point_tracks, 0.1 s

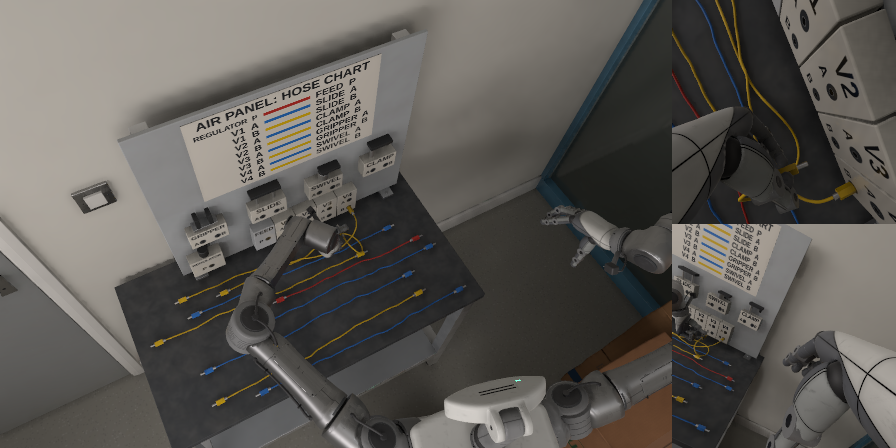R 548 43 1380, -29 37 88, -42 -88 24, 104, tips 9 -10 133, 25 112 135, 6 113 135, -11 113 131. L 18 27 1755, 58 -31 75, 49 -60 -63, 0, tips 18 -39 122, 19 -62 123, 7 -48 68, -11 -46 60. Base. Camera 1598, 2 -50 -87
0: (593.5, 222.2, 1.274)
1: (572.5, 263.3, 1.365)
2: (546.6, 218.5, 1.394)
3: (0.009, -0.010, 0.133)
4: (0.025, 0.112, 0.135)
5: (0.006, 0.113, 0.135)
6: (-0.011, 0.113, 0.131)
10: (317.2, 244.6, 1.665)
11: (342.3, 229.7, 1.749)
12: (339.1, 233.5, 1.761)
13: (0.018, -0.039, 0.122)
14: (0.019, -0.062, 0.123)
15: (0.007, -0.048, 0.068)
16: (-0.011, -0.046, 0.060)
base: (0.000, 0.000, 0.000)

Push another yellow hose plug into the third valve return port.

0: (593.6, 222.2, 1.274)
1: (572.6, 263.3, 1.365)
2: (546.7, 218.5, 1.394)
5: (0.007, 0.113, 0.135)
10: (314.1, 242.1, 1.678)
11: (338.5, 226.4, 1.762)
12: (335.6, 230.4, 1.774)
13: (0.019, -0.053, 0.116)
14: (0.021, -0.049, 0.116)
16: (-0.011, -0.047, 0.060)
